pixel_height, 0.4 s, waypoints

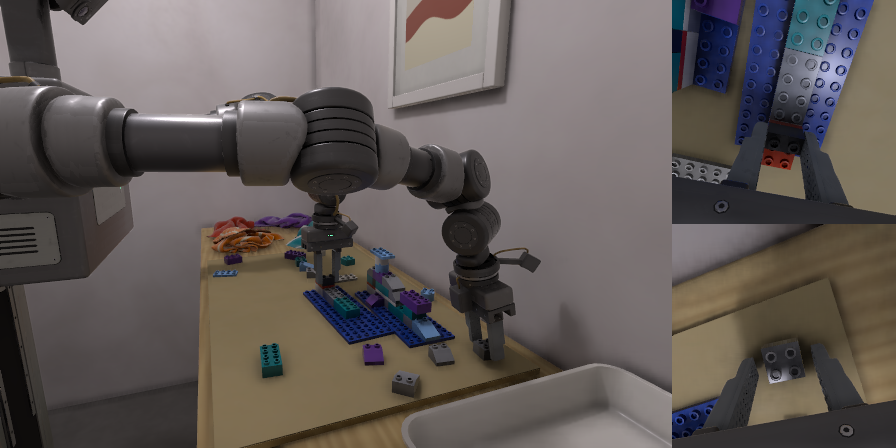R 253 326 568, 20 98 5, 22 1 -98, 49. L -22 298 819, 0 100 0, -91 0 -41, 30. Base. Camera 361, 0 20 98, 100 1 0

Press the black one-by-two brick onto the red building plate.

R485342034500499500460 L326276063499500499519 B500500500
